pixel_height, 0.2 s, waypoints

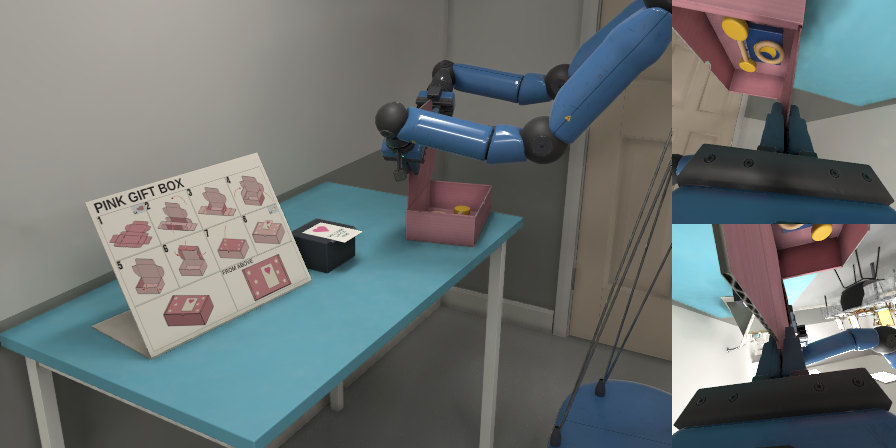R 227 462 1912, -30 47 -83, 94 0 -34, 7. L 175 523 1762, 27 68 68, -93 0 37, 9. Base. Camera 697, -1 35 94, 100 2 0

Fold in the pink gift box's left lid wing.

R426127234500501500515 L411167174500498500491 B500500500
